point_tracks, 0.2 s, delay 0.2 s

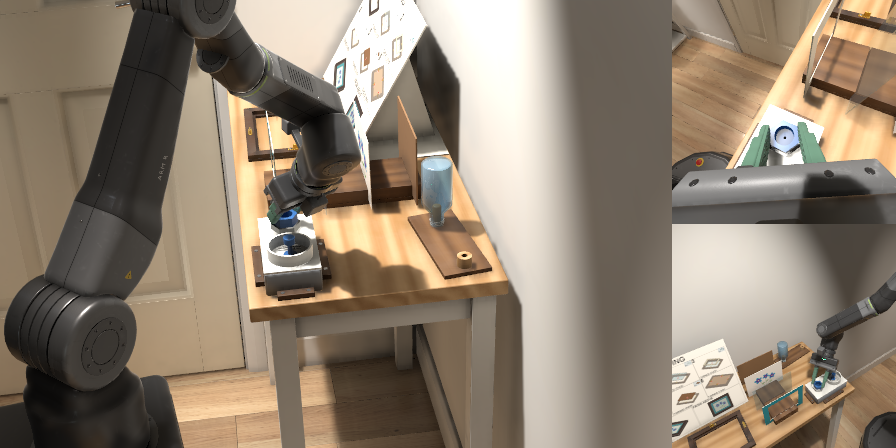R -83 -21 1830, -35 41 85, 80 -34 49, 34. Base. Camera 989, -5 -86 -51
0: (307.7, 177.6, 1.729)
1: (270.2, 215.5, 1.817)
2: (297.4, 204.5, 1.843)
base: (0.000, 0.000, 0.000)

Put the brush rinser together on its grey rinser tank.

0: (307.9, 182.9, 1.732)
1: (273.3, 219.4, 1.823)
2: (294.9, 210.5, 1.844)
